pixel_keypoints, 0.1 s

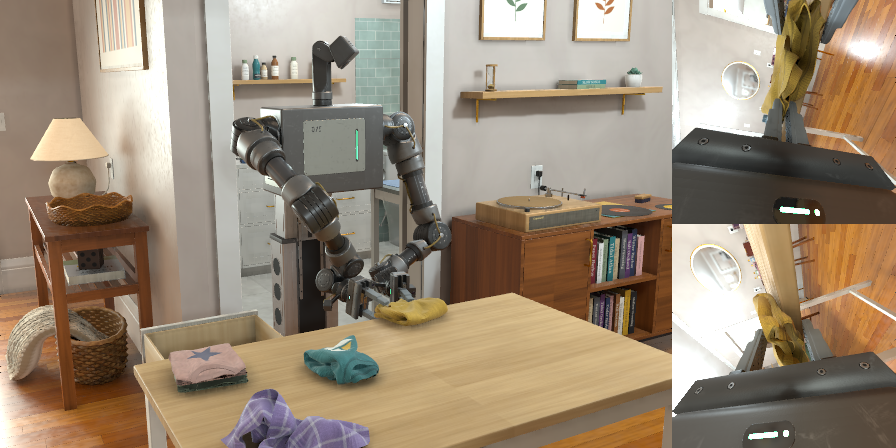R 127 240 1939, 67 34 -66, -9 92 38, 50. L 209 223 2003, 21 23 -95, 0 97 23, 7. Base. Camera 1445, -1 -98 -21

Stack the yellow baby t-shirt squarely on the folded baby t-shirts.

R515601501545613502543641500 L560596500572620499572611500 B500500500
